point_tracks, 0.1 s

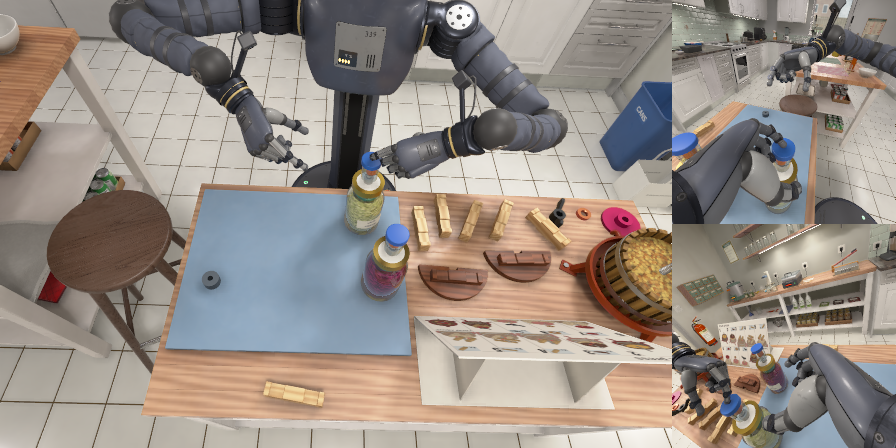R -66 -151 734, 79 30 53, 3 85 -52, 54, tips 15 -1 124, 15 94 126, 6 43 74, -10 41 66, -21 39 59. L 112 -154 807, -40 -6 92, 85 -39 34, 36, tips 15 -12 124, 18 -81 125, 6 -43 74, -10 -40 66, -22 -39 60. Base. Camera 874, 4 -53 -85
0: (245.2, 119.1, 0.671)
1: (301.7, 132.7, 0.754)
2: (301.0, 160.9, 0.715)
3: (0.015, -0.001, 0.124)
4: (0.015, 0.094, 0.126)
5: (0.006, 0.043, 0.074)
6: (-0.010, 0.041, 0.066)
7: (-0.021, 0.039, 0.059)
10: (420.7, 144.8, 0.697)
11: (397.2, 147.7, 0.816)
12: (376.5, 156.2, 0.797)
13: (0.015, -0.012, 0.124)
14: (0.018, -0.081, 0.125)
15: (0.006, -0.043, 0.074)
16: (-0.010, -0.040, 0.066)
17: (-0.022, -0.039, 0.060)
base: (0.000, 0.000, 0.000)

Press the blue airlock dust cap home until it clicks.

0: (244.5, 120.5, 0.670)
1: (301.1, 133.9, 0.753)
2: (300.5, 162.1, 0.715)
5: (0.006, 0.044, 0.074)
10: (415.8, 149.9, 0.708)
11: (395.5, 151.2, 0.828)
12: (374.7, 160.3, 0.812)
13: (0.014, -0.012, 0.124)
14: (0.014, -0.082, 0.125)
16: (-0.010, -0.041, 0.065)
17: (-0.021, -0.039, 0.060)
